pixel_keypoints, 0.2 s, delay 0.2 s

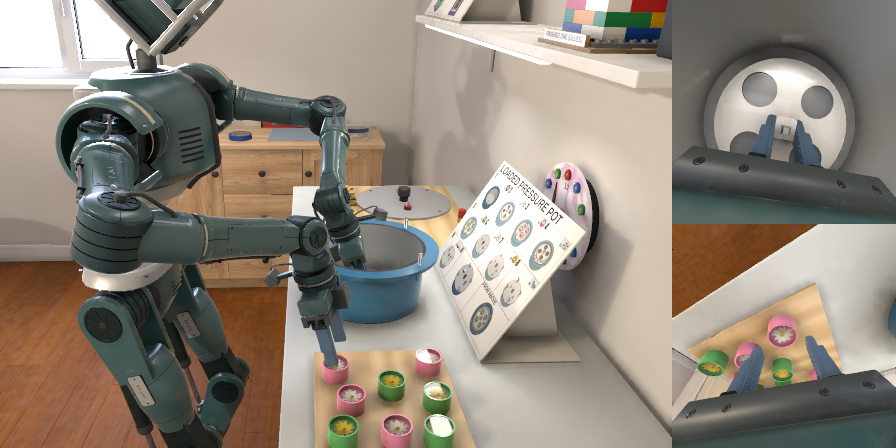R -1 208 950, 24 91 33, 19 -38 91, 58. L 68 127 1237, 36 85 38, 2 40 -92, 24. Base. Camera 635, 1 -92 -39

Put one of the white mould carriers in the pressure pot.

R481588500 L510517500530595494529575507 B500500500
